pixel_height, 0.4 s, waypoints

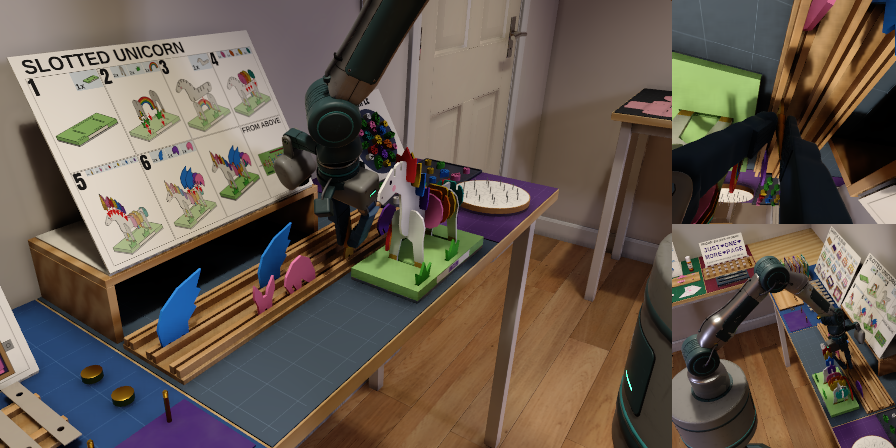R 20 416 864, 10 93 34, -79 -14 59, 10. Base. Camera 471, 0 41 91, 100 0 0

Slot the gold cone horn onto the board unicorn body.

R346232061500500500490 B500500500
